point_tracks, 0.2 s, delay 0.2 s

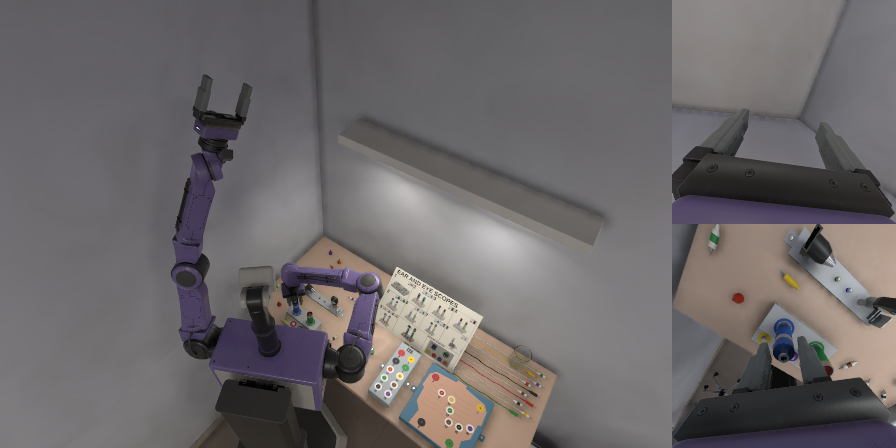R -180 342 1678, 1 69 73, 99 -12 10, 38. L -247 -315 870, 37 -82 -43, 65 -10 75, 94. Base. Camera 1577, -1 -68 -73
0: (291.8, 285.1, 1.591)
1: (287.6, 301.5, 1.675)
2: (300.8, 299.7, 1.681)
10: (214.5, 133.7, 0.921)
11: (247.3, 89.2, 0.913)
12: (204.0, 80.6, 0.827)
base: (0.000, 0.000, 0.000)

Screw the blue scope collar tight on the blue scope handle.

0: (291.8, 285.1, 1.592)
1: (291.0, 305.9, 1.661)
2: (297.3, 295.4, 1.697)
10: (214.5, 133.7, 0.921)
11: (247.3, 89.2, 0.913)
12: (204.1, 80.6, 0.827)
